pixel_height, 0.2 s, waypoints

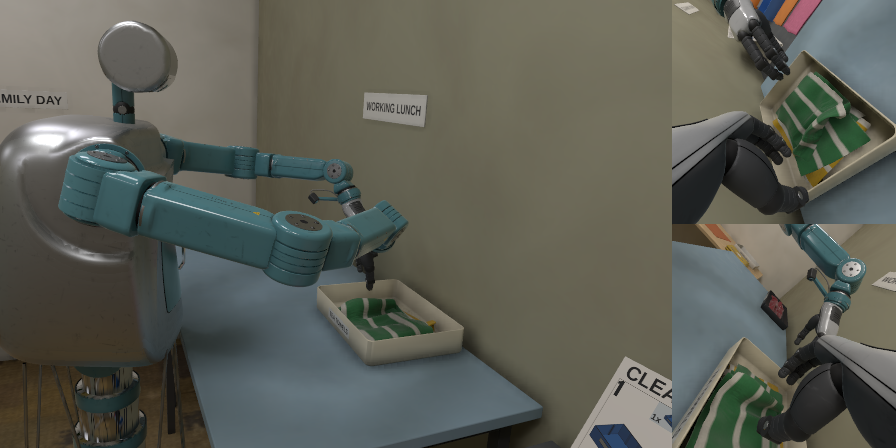R 89 400 1131, 8 96 27, -18 -25 95, 55, tips 15 12 124, 21 82 125, 4 82 125. L 89 404 1328, 15 97 18, -53 -8 84, 42, tips 15 -18 124, 21 -75 125, 4 -76 125. Base. Camera 551, 1 24 97, 100 -5 0

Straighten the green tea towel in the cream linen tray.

R364275153500500500501t500500500i500500500m500501500 L361252147499501501504t500502500i500498500m500498500 B500500500
